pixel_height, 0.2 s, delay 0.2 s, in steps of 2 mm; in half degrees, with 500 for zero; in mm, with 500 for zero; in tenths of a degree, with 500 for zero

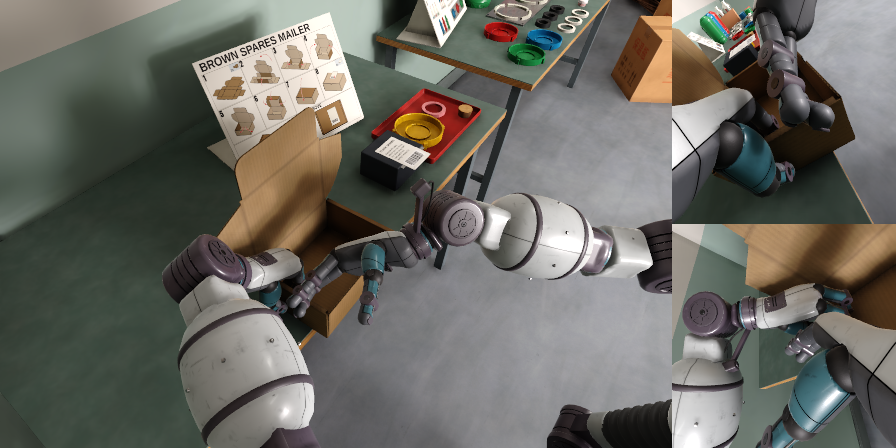R -11 592 369, -47 9 -88, -75 48 46, 119, tips 22 -14 152, 30 130 153, 6 130 155. L -100 725 465, 3 100 3, -57 4 -82, 4, tips 22 -49 151, 30 -73 153, 5 -73 153. Base. Camera 1540, 0 74 68, 100 0 0

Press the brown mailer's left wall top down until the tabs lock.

R328308459499495501499t500500501i500499500m500500500 L283301407500500500497t499493498i499503500m500506498 B500500500
